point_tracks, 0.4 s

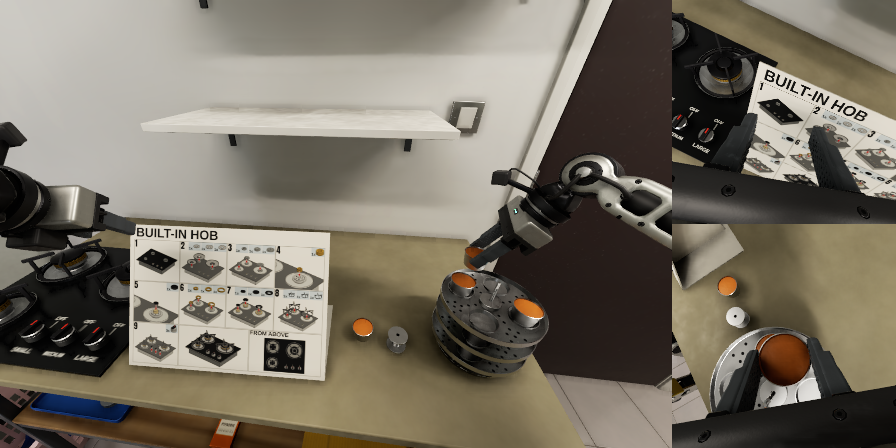R 288 59 504, -45 63 63, 42 -48 77, 46. L -365 8 394, -10 23 97, 99 -7 12, 53. Base. Camera 540, 0 -85 -53
0: (533.6, 213.8, 0.428)
1: (477.3, 262.1, 0.479)
2: (476.6, 243.4, 0.530)
10: (19.3, 205.0, 0.278)
11: (129.6, 226.5, 0.398)
12: (78.7, 229.8, 0.389)
base: (0.000, 0.000, 0.000)

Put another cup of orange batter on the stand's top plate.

0: (563.8, 219.2, 0.437)
1: (507.9, 267.5, 0.484)
2: (500.7, 250.4, 0.530)
10: (19.5, 205.0, 0.278)
11: (129.7, 226.5, 0.398)
12: (78.8, 229.8, 0.389)
